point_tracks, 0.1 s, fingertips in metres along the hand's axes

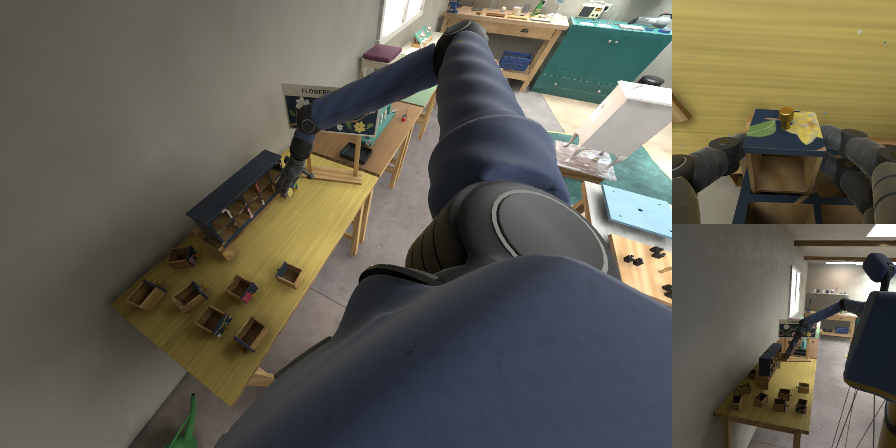R -212 -176 1012, -35 40 85, -49 69 -53, 65, tips 0 -44 176, 15 43 178, -15 43 178. Base. Camera 863, 0 -60 -80
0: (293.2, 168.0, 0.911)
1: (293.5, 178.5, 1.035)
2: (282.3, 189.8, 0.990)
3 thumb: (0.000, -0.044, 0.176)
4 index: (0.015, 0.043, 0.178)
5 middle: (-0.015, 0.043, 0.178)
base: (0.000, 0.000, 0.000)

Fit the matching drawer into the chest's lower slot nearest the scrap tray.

0: (290.3, 166.6, 0.914)
1: (289.9, 178.1, 1.034)
2: (280.6, 187.3, 0.998)
3 thumb: (0.000, -0.030, 0.173)
4 index: (0.015, 0.032, 0.176)
5 middle: (-0.015, 0.031, 0.176)
